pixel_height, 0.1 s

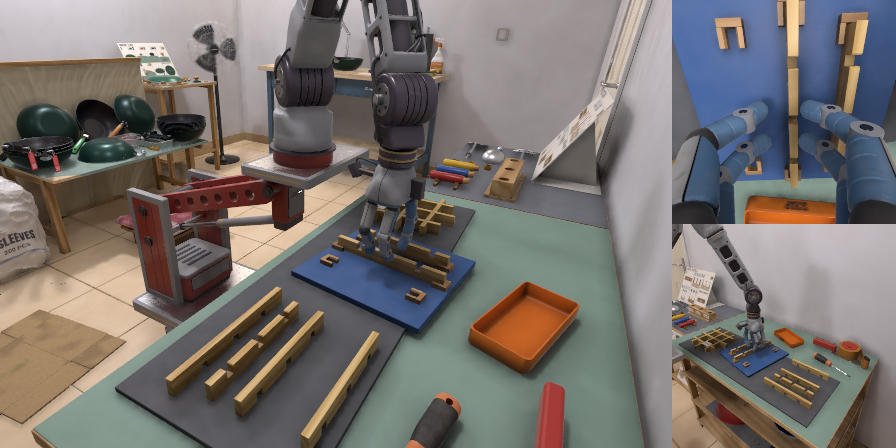R 103 339 630, -1 100 2, 60 -1 80, 30, tips 19 -22 147, 18 24 147, -18 23 147, -18 -22 146. Base. Camera 406, 2 43 90, 100 -4 0

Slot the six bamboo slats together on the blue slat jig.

R372246080500522500497t500500500i500498500m500500500r500500500 B500500500
